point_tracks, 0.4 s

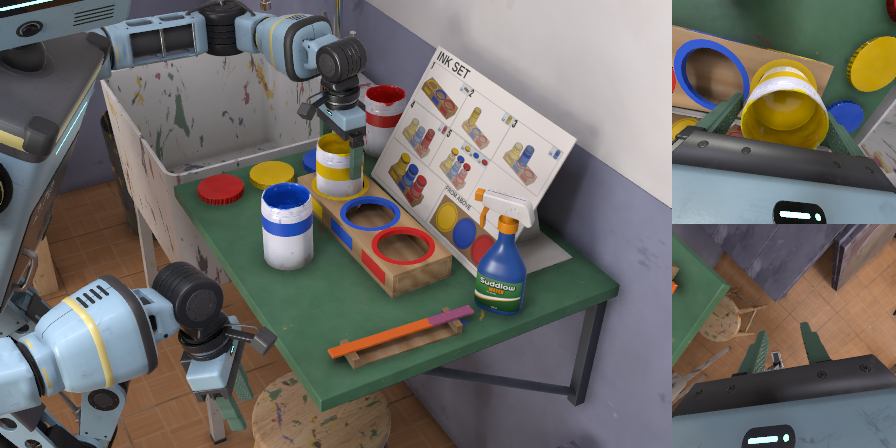R -132 254 1233, 26 79 55, -10 59 -80, 45. L 9 -126 1717, -1 81 58, -47 -51 72, 106. Base. Camera 1854, 0 -81 -58
0: (210.3, 344.1, 1.167)
1: (244.0, 388.8, 1.259)
2: (235.3, 424.1, 1.207)
10: (340.1, 102.2, 1.648)
11: (324.4, 143.0, 1.763)
12: (355.5, 173.1, 1.672)
base: (0.000, 0.000, 0.000)

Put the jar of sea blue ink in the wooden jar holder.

0: (210.2, 344.0, 1.166)
1: (244.0, 388.7, 1.258)
2: (235.2, 424.0, 1.206)
10: (340.0, 92.9, 1.636)
11: (324.2, 134.5, 1.751)
12: (355.5, 164.4, 1.660)
